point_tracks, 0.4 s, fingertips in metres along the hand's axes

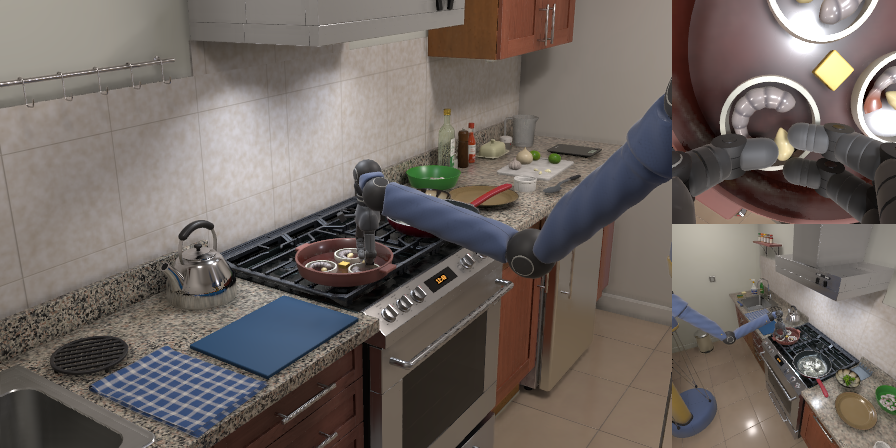R 91 105 2133, 2 92 38, -8 -38 92, 5, tips 0 -16 159, 15 12 160, -15 10 160. Base. Camera 1780, -3 -95 -32
0: (366.6, 220.8, 2.087)
1: (367.2, 261.4, 2.121)
2: (366.1, 257.7, 2.144)
3 thumb: (0.000, -0.016, 0.159)
4 index: (0.015, 0.012, 0.160)
5 middle: (-0.015, 0.010, 0.160)
base: (0.000, 0.000, 0.000)

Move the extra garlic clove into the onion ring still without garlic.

0: (367.4, 225.5, 2.091)
1: (367.5, 264.9, 2.133)
2: (366.6, 261.2, 2.153)
3 thumb: (0.000, -0.015, 0.159)
4 index: (0.015, 0.011, 0.160)
5 middle: (-0.015, 0.008, 0.160)
